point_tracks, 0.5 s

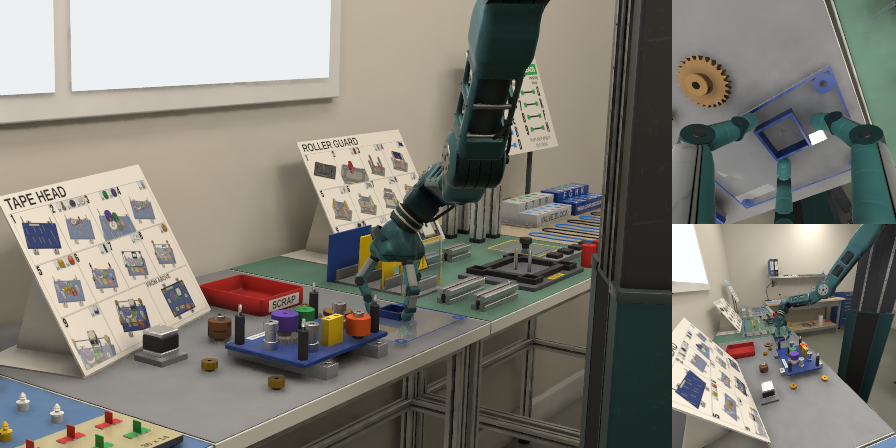R 108 153 2048, -3 98 19, 100 5 -9, 69, tips 0 -43 152, 37 22 152, -37 21 152. Base. Camera 1401, 3 -98 -19
0: (396.7, 242.3, 2.025)
1: (369.9, 305.1, 2.052)
2: (418.5, 307.7, 2.044)
3: (0.000, -0.043, 0.152)
4: (0.037, 0.022, 0.152)
5: (-0.037, 0.021, 0.152)
base: (0.000, 0.000, 0.000)

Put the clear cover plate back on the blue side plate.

0: (396.7, 242.3, 2.025)
1: (378.1, 305.6, 2.050)
2: (410.3, 307.2, 2.045)
3: (0.000, -0.026, 0.149)
4: (0.018, 0.010, 0.147)
5: (-0.018, 0.011, 0.148)
